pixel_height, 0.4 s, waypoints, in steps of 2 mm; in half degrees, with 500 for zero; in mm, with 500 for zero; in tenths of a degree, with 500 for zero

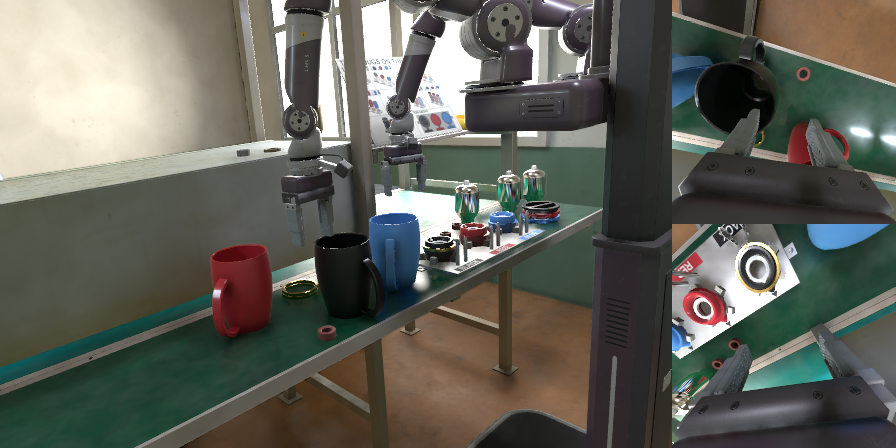R 169 259 1300, 0 100 0, -94 0 -35, 94. L -69 256 905, 0 100 0, -70 0 -71, 66. Base. Camera 1197, -2 25 97, 100 9 0

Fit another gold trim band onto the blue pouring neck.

R403188468500499499500 L311235470500500500501 B500574499
